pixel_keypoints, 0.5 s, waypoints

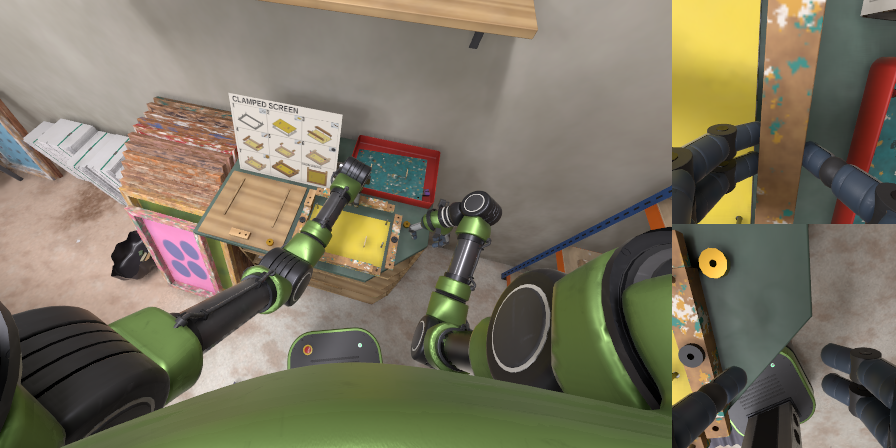R 298 50 847, 0 47 88, 96 25 -13, 51, tips 0 -34 145, 12 34 147, -12 34 147. L 73 -98 943, 0 47 88, 27 -85 45, 22, tips 0 18 144, 12 -21 146, -12 -21 146. Base. Head -5 62. Camera 859, 0 -47 -88

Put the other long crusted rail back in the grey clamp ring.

R600495500576516501600526499t500500500i500500500m500500500 L518444482517470480515479486t500478490i500521492m500521492 B500500500
